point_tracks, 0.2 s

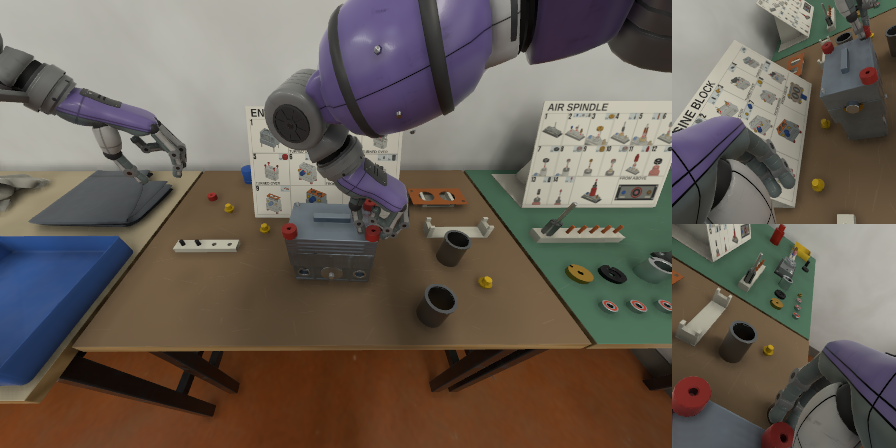R 68 7 395, 0 71 70, 99 9 -10, 22, tips 14 25 125, 24 61 124, 6 63 125, -10 43 56. L -322 -93 407, 0 71 70, -86 36 -36, 38, tips 15 -21 124, 23 -73 126, 7 -74 125, -10 -40 66. Base. Head 0 45. Camera 1264, 0 -71 -71
0: (384.0, 166.6, 0.311)
1: (362.0, 226.0, 0.397)
2: (385.8, 228.3, 0.393)
3: (0.014, 0.025, 0.125)
4: (0.024, 0.061, 0.124)
5: (0.006, 0.063, 0.125)
6: (-0.010, 0.043, 0.056)
10: (111.2, 99.0, 0.323)
11: (139.1, 176.1, 0.397)
12: (175.6, 167.4, 0.417)
13: (0.015, -0.021, 0.124)
14: (0.023, -0.073, 0.126)
15: (0.007, -0.074, 0.125)
16: (-0.010, -0.040, 0.066)
base: (0.000, 0.000, 0.000)
head: (0.000, 0.785)

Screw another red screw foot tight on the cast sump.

0: (383.7, 166.3, 0.311)
1: (361.5, 228.6, 0.393)
2: (386.1, 225.8, 0.397)
3: (0.014, 0.024, 0.124)
4: (0.024, 0.064, 0.124)
5: (0.006, 0.066, 0.125)
6: (-0.010, 0.042, 0.056)
10: (111.4, 99.0, 0.323)
11: (139.2, 176.1, 0.397)
12: (175.7, 167.4, 0.417)
16: (-0.010, -0.040, 0.065)
head: (0.000, 0.783)
